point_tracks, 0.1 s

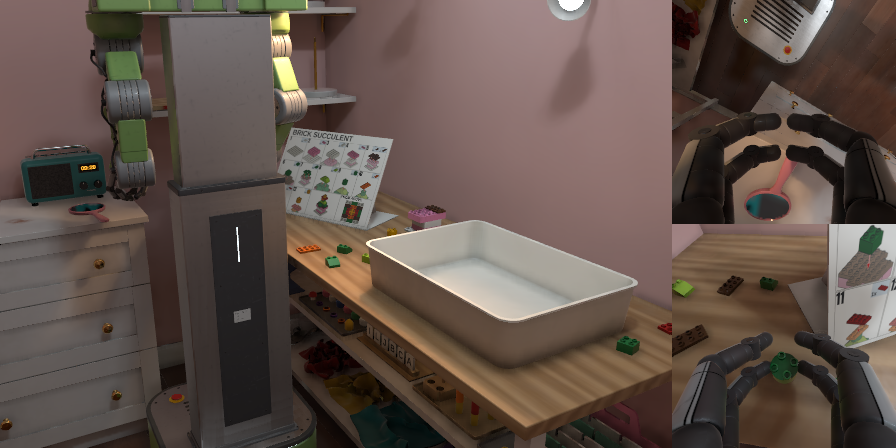R -300 -119 2245, 65 41 64, 59 24 -77, 22, tips 18 -19 146, 18 19 146, -18 22 147, -18 -22 147. L -617 -72 1912, 1 95 30, -53 26 -81, 4, tips 18 10 131, 18 -11 130, -18 -10 131, -18 10 131. Base. Camera 627, -1 -95 -30
0: (223.6, 173.3, 2.169)
1: (246.8, 187.8, 2.261)
2: (252.6, 190.2, 2.229)
3: (0.018, -0.019, 0.146)
4: (0.018, 0.019, 0.146)
5: (-0.018, 0.022, 0.147)
6: (-0.018, -0.022, 0.147)
10: (124.4, 159.6, 1.875)
11: (125.6, 200.0, 1.902)
12: (132.0, 198.1, 1.922)
13: (0.018, 0.010, 0.131)
14: (0.018, -0.011, 0.130)
15: (-0.018, -0.010, 0.131)
16: (-0.018, 0.010, 0.131)
base: (0.000, 0.000, 0.000)

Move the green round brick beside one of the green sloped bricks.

0: (224.8, 176.4, 2.128)
1: (248.5, 191.1, 2.220)
2: (254.5, 193.5, 2.188)
4: (0.018, 0.019, 0.147)
5: (-0.018, 0.012, 0.144)
6: (-0.018, -0.012, 0.145)
10: (124.4, 159.6, 1.875)
11: (125.5, 200.0, 1.902)
12: (132.0, 198.1, 1.922)
13: (0.018, 0.011, 0.131)
14: (0.018, -0.010, 0.130)
15: (-0.018, -0.010, 0.130)
16: (-0.018, 0.011, 0.131)
